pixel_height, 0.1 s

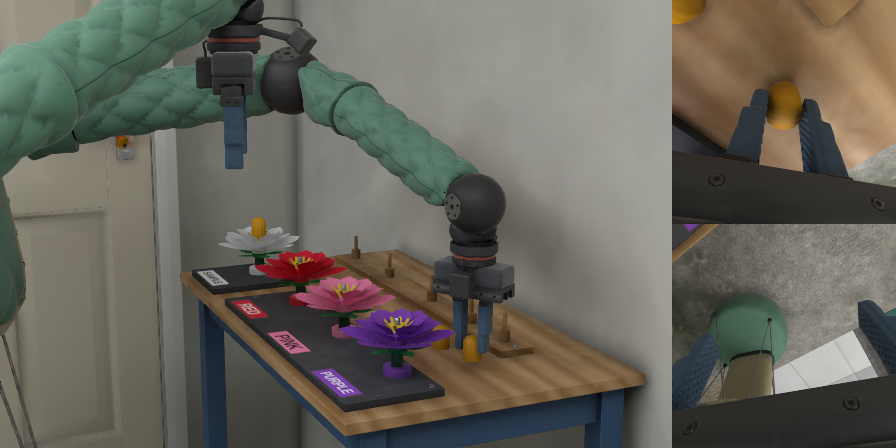R -122 203 1344, 0 100 0, 4 0 -100, 110. L 197 526 1577, 0 100 0, 82 0 -57, 26. Camera 565, 0 21 98, 100 1 0

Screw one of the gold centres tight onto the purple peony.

R236150362500500500500 L470326063500500500491
